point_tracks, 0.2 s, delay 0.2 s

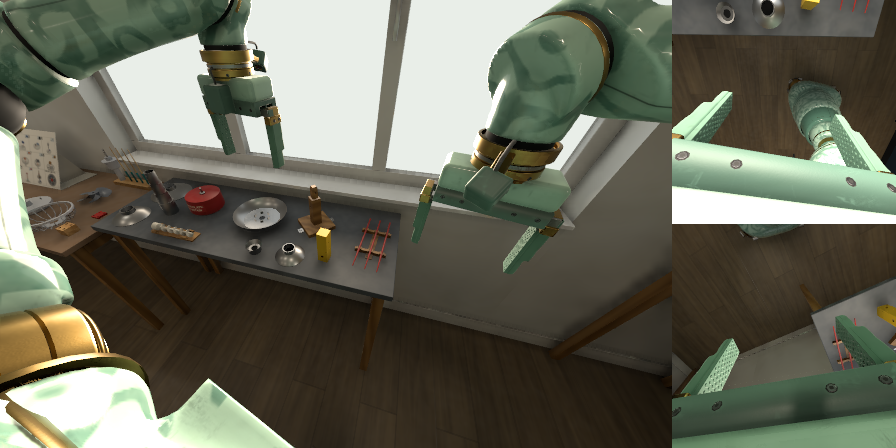R 175 32 313, 0 76 65, -88 -30 36, 110. L -154 -130 413, 0 76 65, 88 30 -36, 110. Base. Camera 1395, 0 -76 -65
0: (501.7, 166.6, 0.236)
1: (514.8, 263.1, 0.290)
2: (413.6, 231.3, 0.337)
10: (231.9, 74.8, 0.335)
11: (279.3, 159.5, 0.389)
12: (226.2, 146.0, 0.436)
base: (0.000, 0.000, 0.000)

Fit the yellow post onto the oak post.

0: (499.2, 165.6, 0.237)
1: (513.0, 262.1, 0.291)
2: (412.2, 230.6, 0.337)
10: (231.4, 75.4, 0.337)
11: (278.7, 159.5, 0.391)
12: (225.9, 146.2, 0.438)
base: (0.025, 0.035, 0.040)
